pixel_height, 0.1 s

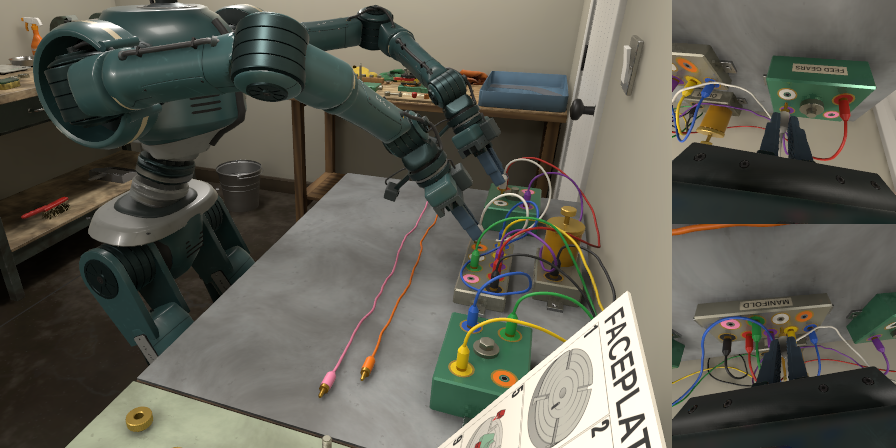R 237 402 804, 61 79 -8, 15 -1 99, 10. L 331 378 992, 52 79 -33, 54 -1 84, 12. Base. Camera 484, 0 44 90, 100 0 0

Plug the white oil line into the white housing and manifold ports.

R473231078500500500490 L498179102500500500488 B500500500
